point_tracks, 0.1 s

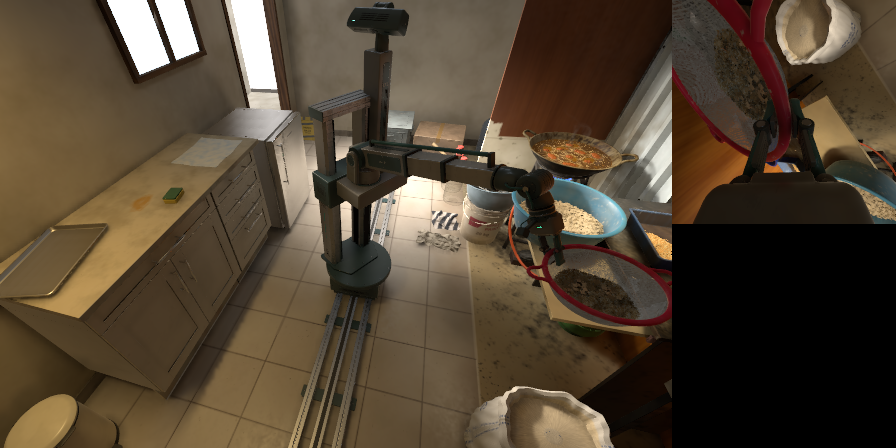R 628 101 863, 34 93 14, -38 0 92, 15. Base. Camera 1053, -5 -75 -66
0: (543.4, 219.1, 0.846)
1: (560.1, 258.7, 0.847)
2: (547.3, 257.4, 0.879)
base: (0.000, 0.000, 0.000)

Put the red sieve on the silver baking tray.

0: (543.1, 219.1, 0.847)
1: (557.5, 258.3, 0.853)
2: (550.0, 257.6, 0.872)
base: (0.012, -0.015, -0.119)
